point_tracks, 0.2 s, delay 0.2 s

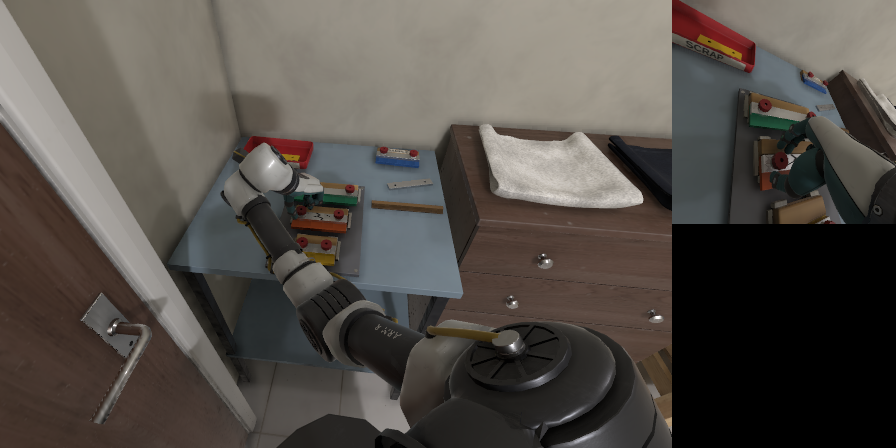R -87 -38 808, -3 70 72, 60 -56 57, 34, tips 15 22 124, 24 71 125, 7 71 125, -10 40 66, -22 39 60. Base. Head -39 44. Camera 611, 2 -70 -72
0: (297.9, 169.5, 0.722)
1: (293.5, 213.9, 0.793)
2: (307.5, 202.5, 0.823)
3: (0.015, 0.022, 0.124)
4: (0.024, 0.071, 0.125)
5: (0.007, 0.071, 0.125)
6: (-0.010, 0.040, 0.066)
7: (-0.022, 0.039, 0.060)
base: (0.000, 0.000, 0.000)
head: (-0.688, 0.771)

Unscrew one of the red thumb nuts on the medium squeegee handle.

0: (296.8, 169.5, 0.721)
1: (293.0, 210.2, 0.802)
2: (307.3, 206.1, 0.813)
3: (0.015, 0.029, 0.124)
4: (0.024, 0.062, 0.126)
5: (0.007, 0.063, 0.125)
6: (-0.010, 0.040, 0.067)
7: (-0.021, 0.039, 0.060)
head: (-0.686, 0.772)
